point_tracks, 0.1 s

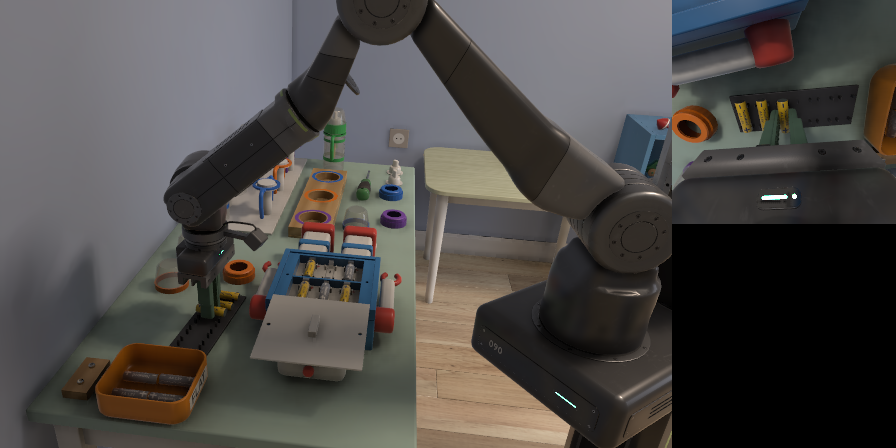R -206 136 959, -4 89 45, -23 43 -87, 13. Base. Camera 585, 4 -89 -45
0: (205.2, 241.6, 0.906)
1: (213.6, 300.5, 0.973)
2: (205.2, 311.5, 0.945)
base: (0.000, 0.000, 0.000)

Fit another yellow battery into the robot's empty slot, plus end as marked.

0: (208.2, 213.2, 0.886)
1: (214.7, 277.3, 0.949)
2: (210.2, 283.8, 0.931)
